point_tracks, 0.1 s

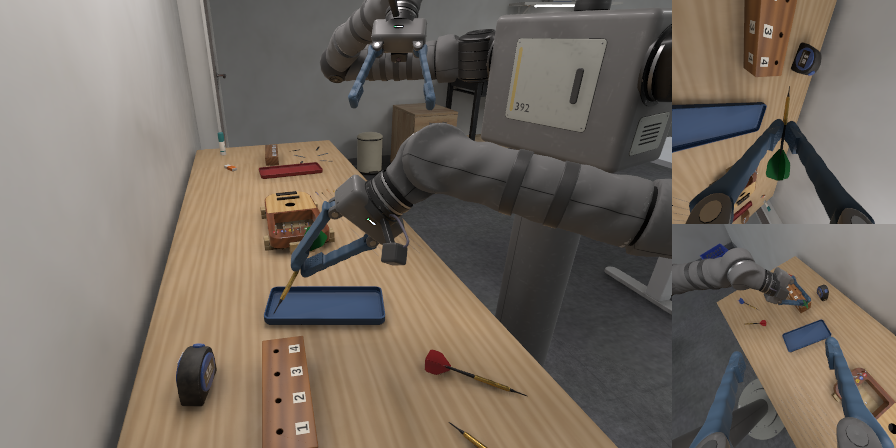R 100 -225 728, -15 96 -26, -97 -9 23, 124. L -51 60 617, -70 57 44, -72 -53 -46, 3. Camera 478, -2 -90 -43
0: (397.2, 43.7, 0.759)
1: (430.7, 99.9, 0.712)
2: (351.4, 98.4, 0.744)
10: (358.6, 217.7, 0.565)
11: (296.5, 258.5, 0.612)
12: (307.8, 265.8, 0.622)

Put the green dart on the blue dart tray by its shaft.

10: (362.3, 217.5, 0.589)
11: (304.9, 257.8, 0.640)
12: (313.7, 266.4, 0.643)
